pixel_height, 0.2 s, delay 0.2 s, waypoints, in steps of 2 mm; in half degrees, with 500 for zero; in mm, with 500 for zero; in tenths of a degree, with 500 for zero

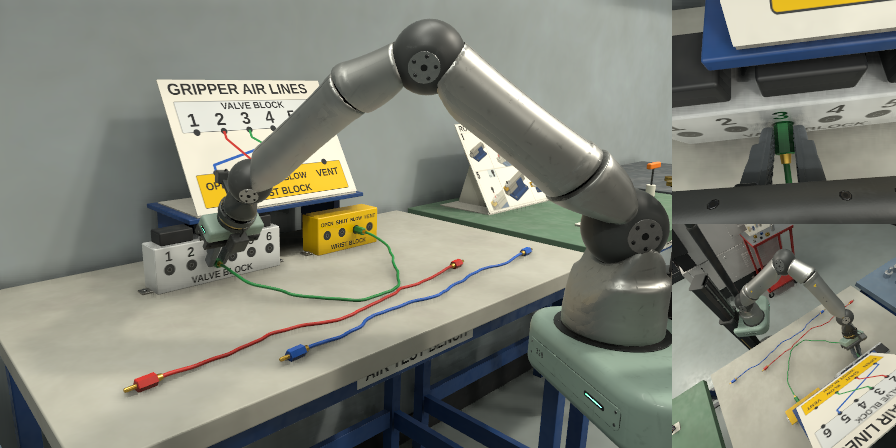R -234 328 1049, -40 77 50, 78 0 62, 17. Base. Camera 1262, 0 24 97, 100 0 0

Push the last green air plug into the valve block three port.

R217257467500499500519 B501500500
